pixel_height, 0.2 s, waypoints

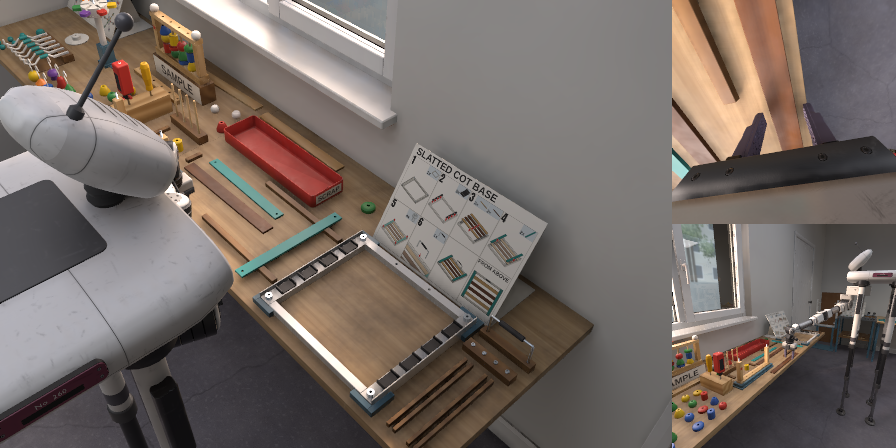R -450 1284 1416, 0 100 1, -75 1 -66, 52. Base. Camera 1310, 0 68 73, 100 0 0

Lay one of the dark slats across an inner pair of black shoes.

R177215026500500500500 B500500500
